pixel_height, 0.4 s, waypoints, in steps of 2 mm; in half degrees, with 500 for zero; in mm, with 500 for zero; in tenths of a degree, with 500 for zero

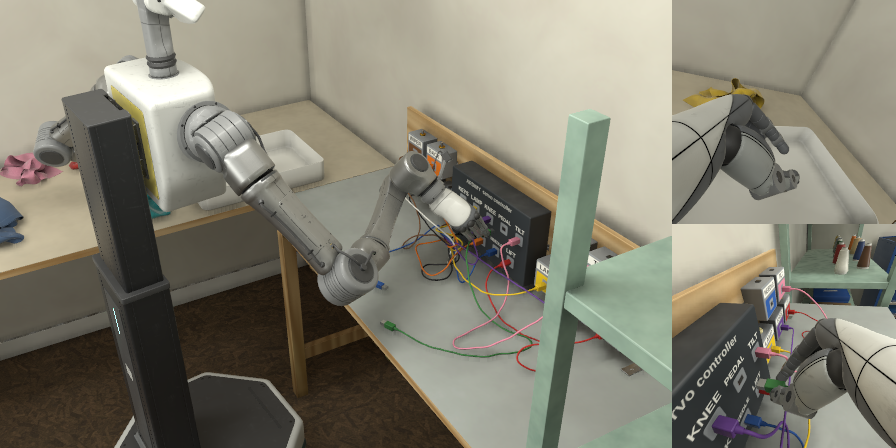R 315 956 1522, 56 79 25, 41 0 -91, 1, tips 17 38 134, 18 61 135, 7 49 68, -11 46 60. L -363 936 2119, 82 51 27, 31 0 -95, 13, tips 15 -30 134, 16 -71 135, 7 -47 80, -11 -43 71. Base. Camera 1916, -2 52 86, 100 4 0

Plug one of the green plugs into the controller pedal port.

R487230479500500500499t504536482i507466480m500499500r500500500 L232133491500500500501t500500500i500501500m499500500r500500499 B500500500
